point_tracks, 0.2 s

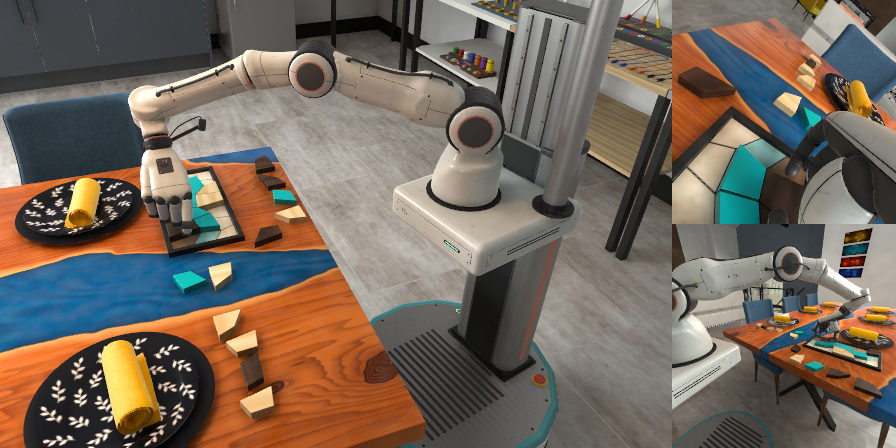R -370 6 1347, -2 82 58, 37 54 -75, 27, tips 23 33 155, 23 99 157, 9 64 89, -14 61 79, -31 60 72. Base. Camera 798, 0 -82 -57
0: (175.8, 183.3, 1.277)
1: (181.7, 220.2, 1.365)
2: (184.9, 230.9, 1.329)
3: (0.023, 0.033, 0.155)
4: (0.023, 0.099, 0.157)
5: (0.009, 0.064, 0.089)
6: (-0.014, 0.061, 0.079)
7: (-0.031, 0.060, 0.072)
base: (0.000, 0.000, 0.000)

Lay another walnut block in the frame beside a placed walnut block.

0: (175.8, 183.3, 1.277)
1: (181.6, 219.8, 1.366)
2: (185.0, 231.3, 1.327)
3: (0.023, 0.031, 0.155)
4: (0.023, 0.103, 0.158)
5: (0.009, 0.063, 0.095)
6: (-0.014, 0.059, 0.083)
7: (-0.031, 0.058, 0.076)
